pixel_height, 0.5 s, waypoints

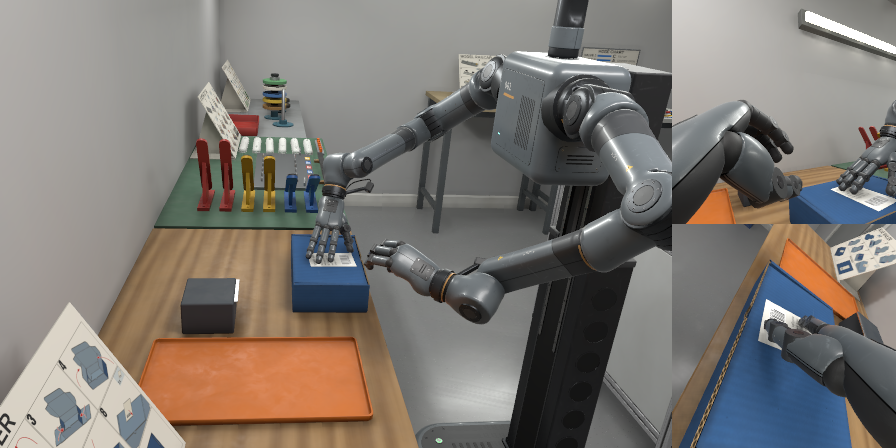R 20 629 1390, -5 100 7, -18 6 -98, 48, tips 72 87 86, 34 146 92, 6 157 96, -22 148 93. L 130 512 1083, -48 45 75, 71 70 3, 27, tips 17 -25 124, 25 -68 125, 6 -68 125, -15 -69 121. Base. Camera 693, 2 37 93, 100 -5 0

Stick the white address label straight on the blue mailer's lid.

R327248064502501499497t500500500i500500499m500495506r500500500 L384261180500500500503t499503500i500497500m500497500r499497500 B500500500
